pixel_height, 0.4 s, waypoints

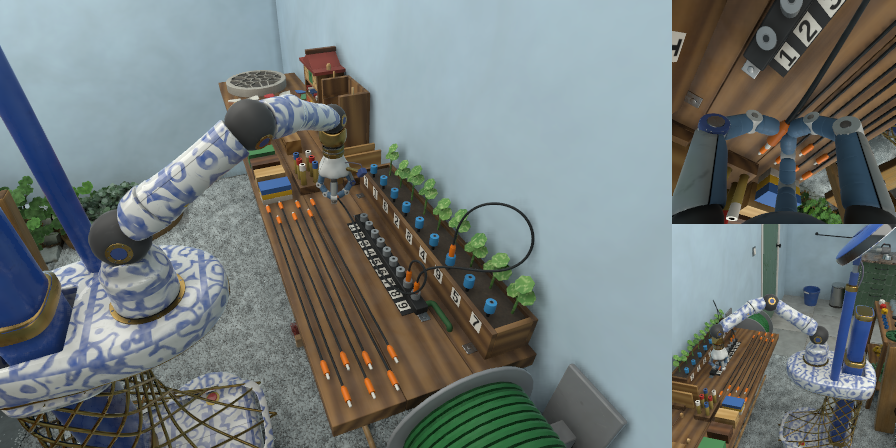R -24 670 997, 0 100 -1, -88 0 -48, 6, tips 0 -14 130, 8 7 131, -4 8 130. Base. Camera 750, -2 61 79, 100 3 0

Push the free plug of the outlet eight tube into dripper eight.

R342170188480464492512t500522483i473482469m522482470 B500500500
